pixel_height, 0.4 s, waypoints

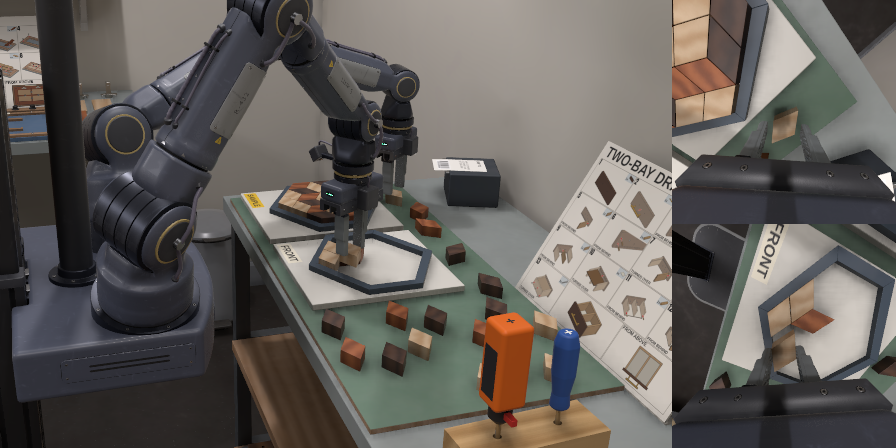R 42 626 1431, 0 100 0, 67 0 74, 33. L 142 660 1833, 0 100 0, 50 0 86, 46. Base. Camera 707, 1 38 92, 100 -3 0

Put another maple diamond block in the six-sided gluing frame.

R350244081500500500494 L393184048 B501501500
